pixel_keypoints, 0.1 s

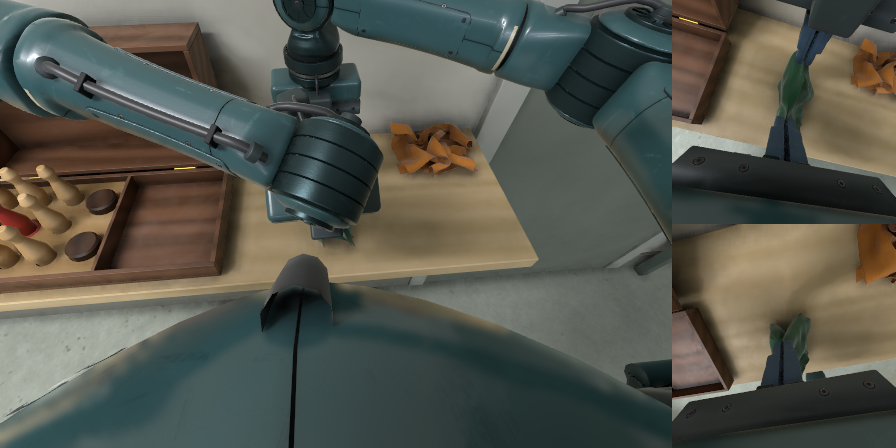R -25 -118 484, 1 57 82, 99 -11 6, 2. L -22 -27 418, -8 3 100, 99 -10 8, 3. Base. Head -5 55. Camera 1306, 0 -57 -82

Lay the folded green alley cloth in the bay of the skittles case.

R478276500474387500491386500 L486452499493468500473470499 B500530500
